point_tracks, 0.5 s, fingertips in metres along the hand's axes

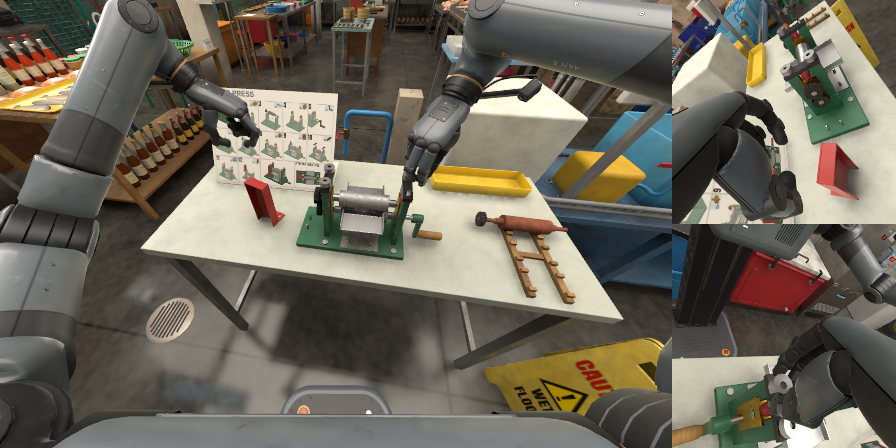R 181 -102 459, -1 65 76, -76 49 -43, 17, tips 17 30 123, 25 64 125, 6 64 124, -14 43 56. L -227 -182 524, 0 66 75, -99 9 -8, 17, tips 17 -23 108, 26 -70 109, 6 -44 75, -13 -40 67. Base. Head 0 49. Camera 1312, 0 -66 -75
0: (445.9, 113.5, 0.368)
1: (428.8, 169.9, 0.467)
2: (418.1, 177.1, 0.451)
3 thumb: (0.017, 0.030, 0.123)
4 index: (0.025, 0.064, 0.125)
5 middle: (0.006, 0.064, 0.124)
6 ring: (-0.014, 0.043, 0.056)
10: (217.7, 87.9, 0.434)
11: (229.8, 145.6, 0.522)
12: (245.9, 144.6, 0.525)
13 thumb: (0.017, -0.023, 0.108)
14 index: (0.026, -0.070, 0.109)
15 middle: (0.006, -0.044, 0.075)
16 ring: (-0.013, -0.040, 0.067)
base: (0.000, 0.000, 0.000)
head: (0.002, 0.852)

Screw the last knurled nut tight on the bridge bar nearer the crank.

0: (430.9, 120.1, 0.369)
1: (414.1, 176.1, 0.466)
2: (409.0, 181.3, 0.454)
3 thumb: (0.018, 0.042, 0.120)
4 index: (0.025, 0.058, 0.123)
5 middle: (0.006, 0.059, 0.122)
6 ring: (-0.013, 0.042, 0.057)
10: (217.7, 87.9, 0.434)
11: (229.8, 145.6, 0.522)
12: (245.8, 144.6, 0.525)
13 thumb: (0.017, -0.024, 0.108)
14 index: (0.027, -0.070, 0.109)
15 middle: (0.006, -0.043, 0.074)
